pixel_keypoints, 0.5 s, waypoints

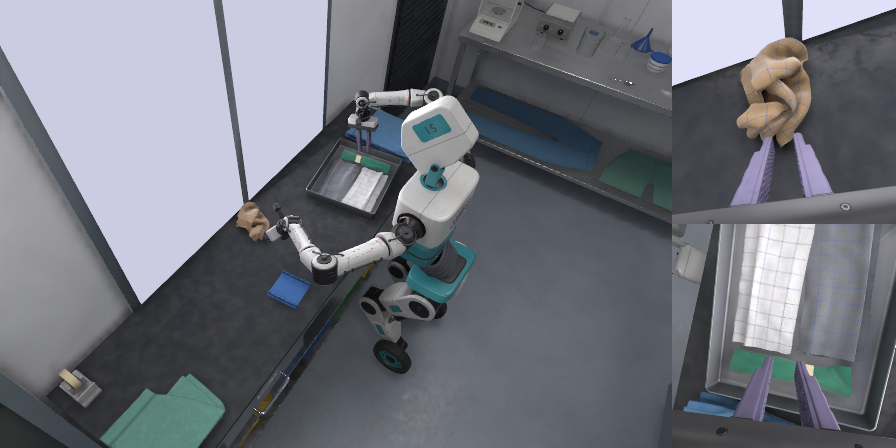R 135 -357 2220, 8 71 70, -91 -23 34, 30. L -282 41 1998, -45 15 88, 73 -51 46, 27. Base. Camera 1639, 6 -62 -78

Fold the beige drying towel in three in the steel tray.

R526354500 L441508512436509511427518511
